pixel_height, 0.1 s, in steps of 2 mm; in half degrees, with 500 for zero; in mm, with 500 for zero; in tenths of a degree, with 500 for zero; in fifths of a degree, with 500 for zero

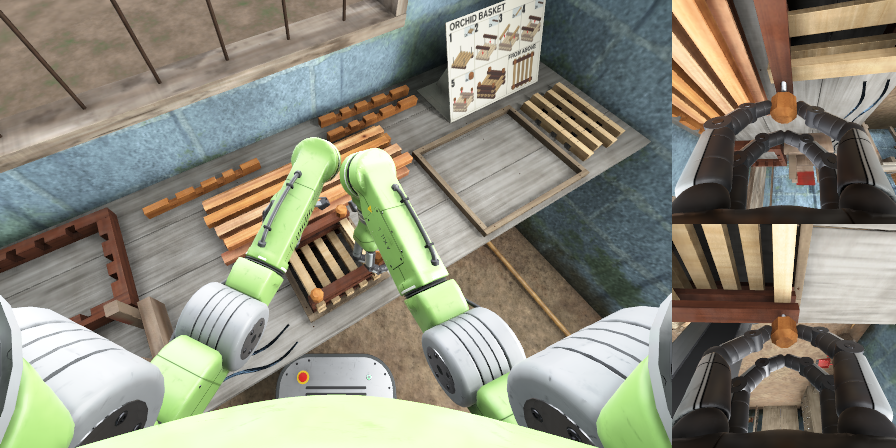R 103 669 259, 20 95 -26, 83 -2 56, 21, tips 19 -18 145, 18 19 146, -18 5 142, -18 -5 141. L -144 667 319, -44 88 -18, 38 0 -93, 21, tips 19 18 145, 18 -19 146, -18 -4 141, -18 6 141. Base. Head 0 62. Camera 1600, 0 88 47, 100 0 0

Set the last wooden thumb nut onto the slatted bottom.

R380261465500506500486t500525488i501462479m500479487r500521488 L274236466500500500485t500475488i500537481m500521488r500479487 B500500500 E500500
